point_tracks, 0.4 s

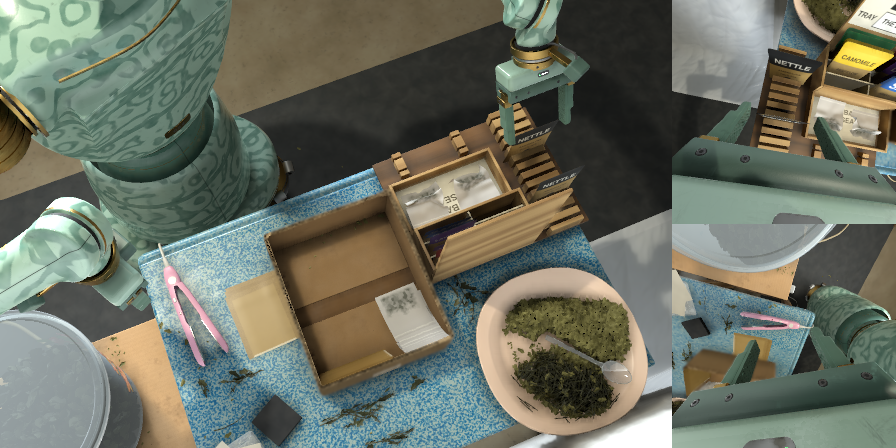R -295 80 970, -2 30 95, -77 -61 18, 72. L 325 -159 1146, 21 75 63, -93 36 -11, 89. Base. Camera 1147, -2 -34 -94
0: (92.7, 259.4, 0.855)
1: (143.8, 303.1, 0.962)
2: (95.4, 260.7, 0.978)
10: (533.7, 58.3, 1.070)
11: (506.0, 136.2, 1.140)
12: (566.0, 113.2, 1.152)
base: (0.000, 0.000, 0.000)

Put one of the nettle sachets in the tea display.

0: (92.7, 259.4, 0.855)
1: (143.7, 303.0, 0.962)
2: (95.2, 260.7, 0.978)
10: (533.3, 58.2, 1.071)
11: (507.5, 135.6, 1.140)
12: (564.3, 113.9, 1.152)
